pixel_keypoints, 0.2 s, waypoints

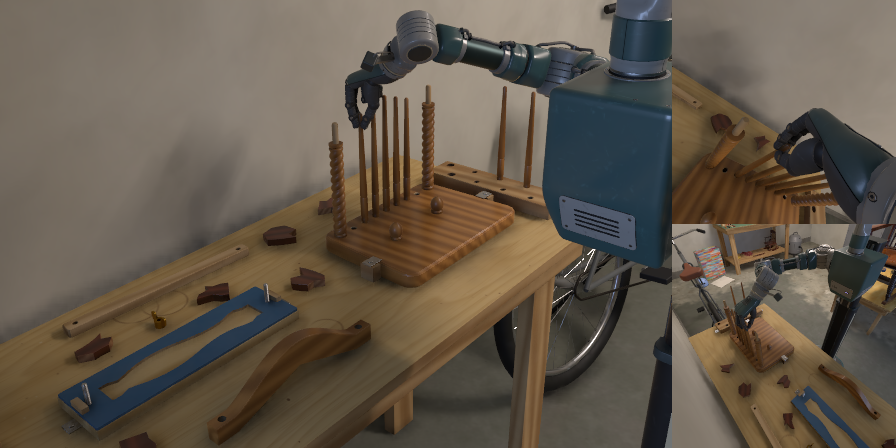R 51 -201 1486, -4 84 54, -70 -41 58, 0, tips 15 40 123, 24 53 125, 6 56 125, -9 40 59, -20 38 54. Base. Camera 1558, -5 -89 -46

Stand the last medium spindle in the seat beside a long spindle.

R529263500529353501522348501t500499500i500499500m500499500r500500500l500500500 B500500500
